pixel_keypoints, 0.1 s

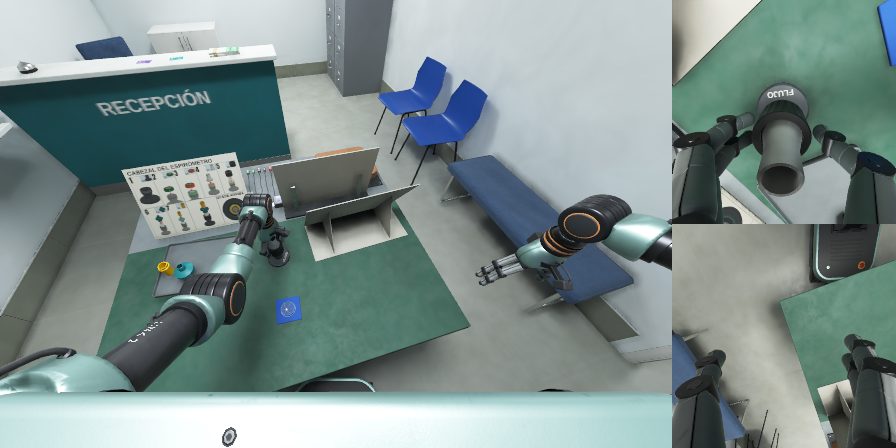R 447 135 586, 0 62 79, -100 0 0, 126, tips 0 -75 146, 12 74 147, -12 74 147. L -234 86 880, 0 61 79, -35 74 -57, 63, tips 0 41 145, 12 -40 146, -12 -40 146. Base. Head 0 52. Camera 834, 0 -61 -79

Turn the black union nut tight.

R707541500702578500645578500 L431504500438547494438516505t500500500i500500500m500500500
